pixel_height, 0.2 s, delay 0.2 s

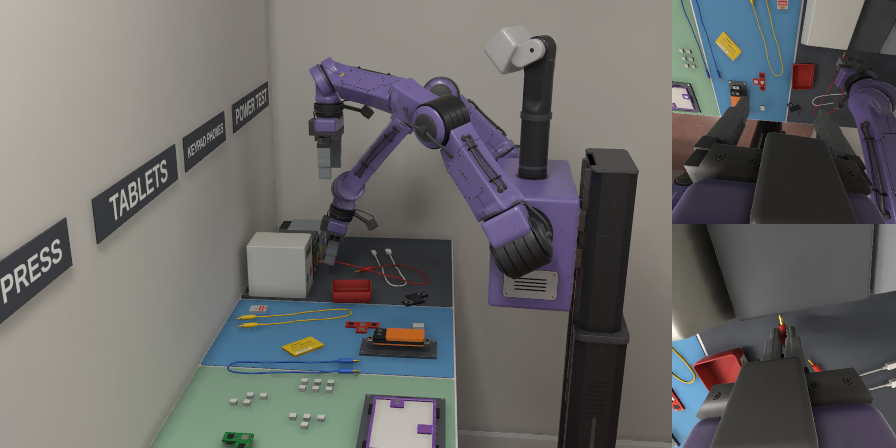R -28 760 1966, -24 97 3, 13 0 99, 10. L -21 454 1761, 0 100 0, 22 0 98, 94. Base. Camera 814, -1 32 95, 100 2 0

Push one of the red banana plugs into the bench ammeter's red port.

R325258053500500500490 L329167360 B500500500
